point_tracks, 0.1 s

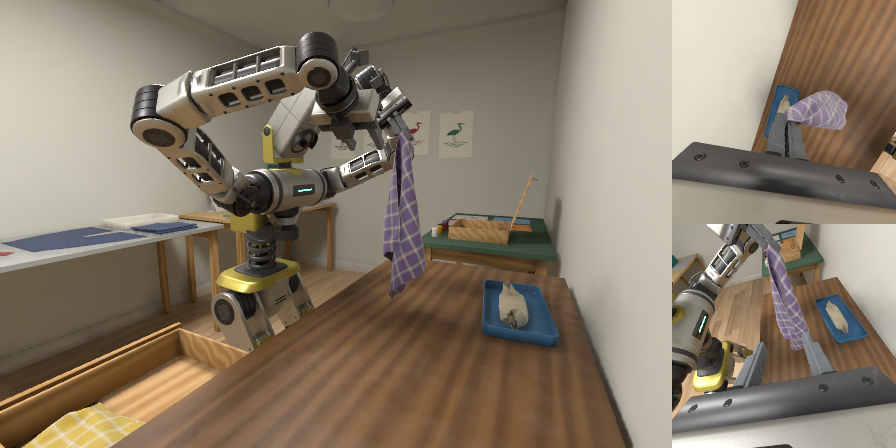R 58 -160 668, 41 37 84, 88 8 -46, 50. L 184 -223 871, 45 84 -30, -75 54 38, 2. Base. Camera 1203, 0 -99 -17
0: (340.6, 101.4, 0.568)
1: (348.4, 142.7, 0.684)
2: (380.8, 141.5, 0.652)
10: (383.3, 102.7, 0.907)
11: (402.5, 139.3, 0.875)
12: (409.6, 133.9, 0.866)
base: (0.000, 0.000, 0.000)

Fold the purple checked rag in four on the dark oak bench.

0: (339.4, 101.8, 0.564)
1: (347.4, 142.9, 0.680)
2: (379.9, 142.1, 0.648)
10: (383.6, 97.4, 0.898)
11: (402.7, 136.2, 0.877)
12: (409.2, 131.4, 0.869)
